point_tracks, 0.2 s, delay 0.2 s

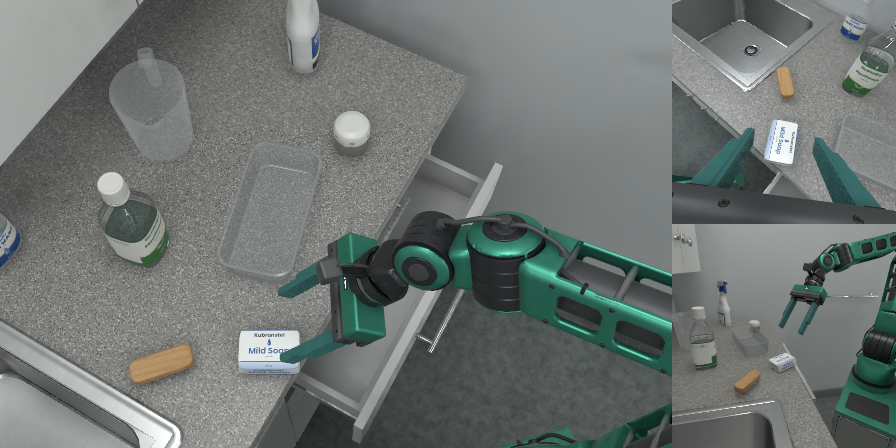R -62 135 1041, -61 39 69, -6 -89 45, 82. Camera 2054, 0 -44 -90
0: (344.1, 294.0, 0.958)
1: (290.9, 358.9, 1.018)
2: (288.6, 287.4, 1.064)

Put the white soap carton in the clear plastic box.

0: (326.4, 304.0, 0.986)
1: (278.9, 366.6, 1.050)
2: (277.6, 296.7, 1.095)
